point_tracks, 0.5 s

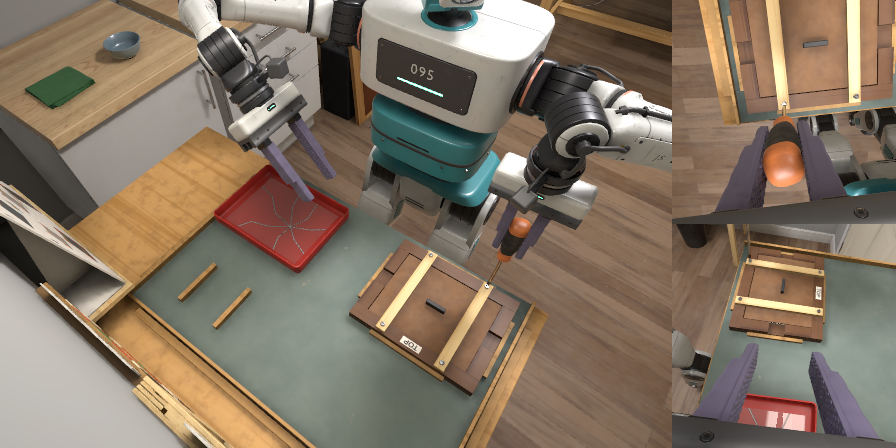R -34 -72 761, 55 75 36, -59 66 -46, 54. L 293 34 721, 2 59 81, -82 -44 35, 29. Base. Camera 798, -2 -59 -81
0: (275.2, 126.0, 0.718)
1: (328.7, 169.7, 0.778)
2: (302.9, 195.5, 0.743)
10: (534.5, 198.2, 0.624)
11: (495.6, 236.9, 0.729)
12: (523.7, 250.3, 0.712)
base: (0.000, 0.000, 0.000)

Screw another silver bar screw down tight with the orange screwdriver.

0: (275.3, 126.2, 0.718)
1: (328.8, 169.9, 0.778)
2: (303.0, 195.7, 0.744)
10: (535.1, 197.7, 0.623)
11: (504.9, 245.4, 0.718)
12: (514.5, 241.0, 0.723)
